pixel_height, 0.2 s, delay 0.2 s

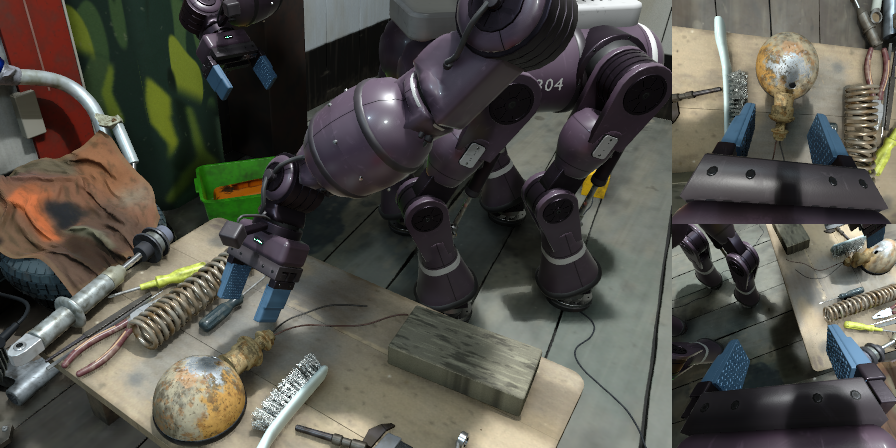R -167 384 1062, 53 62 -58, -70 -7 -72, 94. L -121 532 617, -37 82 -44, -75 1 66, 64. Camera 662, 0 55 84, 100 0 0

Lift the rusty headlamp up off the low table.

R246083278 L247306121502500499500
